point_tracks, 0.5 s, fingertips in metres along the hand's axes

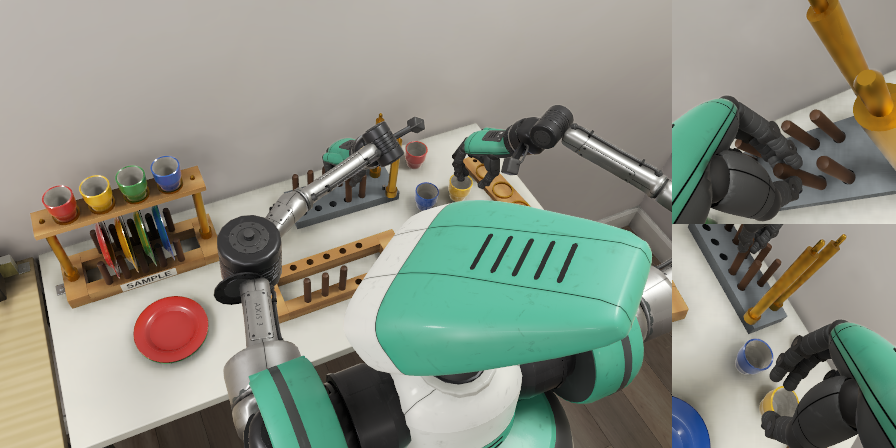R 274 -92 1280, -2 60 80, -80 -49 35, 26, tips 15 26 124, 24 67 125, 6 67 125, -10 40 66, -22 39 59. L 29 -96 1339, -1 61 79, 62 63 -47, 6, tips 15 -37 124, 24 -55 126, 6 -59 125, -10 -40 62, -21 -39 56. Base. Camera 1946, 2 -60 -80
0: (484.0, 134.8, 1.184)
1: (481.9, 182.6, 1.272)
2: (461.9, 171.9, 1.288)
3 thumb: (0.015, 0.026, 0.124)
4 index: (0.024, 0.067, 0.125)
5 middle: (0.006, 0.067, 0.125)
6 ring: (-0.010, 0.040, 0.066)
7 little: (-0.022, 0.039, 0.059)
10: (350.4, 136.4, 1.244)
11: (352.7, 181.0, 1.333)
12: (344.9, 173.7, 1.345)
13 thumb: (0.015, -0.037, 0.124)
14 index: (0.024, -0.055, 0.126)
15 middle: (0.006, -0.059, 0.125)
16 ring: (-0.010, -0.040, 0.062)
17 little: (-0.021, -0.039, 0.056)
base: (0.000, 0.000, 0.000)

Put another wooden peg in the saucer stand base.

0: (484.0, 134.8, 1.184)
1: (481.9, 182.6, 1.272)
2: (462.0, 172.0, 1.288)
5 middle: (0.007, 0.067, 0.125)
6 ring: (-0.010, 0.040, 0.065)
7 little: (-0.021, 0.039, 0.060)
10: (355.1, 151.9, 1.162)
11: (355.6, 198.1, 1.252)
12: (350.9, 191.1, 1.262)
13 thumb: (0.016, -0.044, 0.122)
14 index: (0.023, -0.051, 0.124)
15 middle: (0.006, -0.054, 0.124)
16 ring: (-0.010, -0.041, 0.058)
17 little: (-0.021, -0.040, 0.052)
